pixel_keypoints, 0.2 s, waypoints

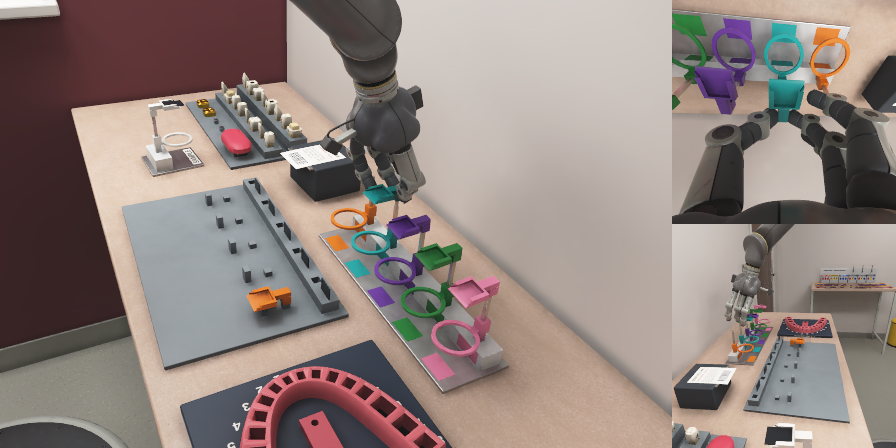R 99 -64 898, 23 67 70, -47 -55 69, 9, tips 0 -19 176, 30 38 178, 0 14 179, -30 38 178. Base. Camera 1463, 4 -83 -56

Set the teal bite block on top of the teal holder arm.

R546357506562450510556440502t500505498i500500500m500490496r500500500 B501500501
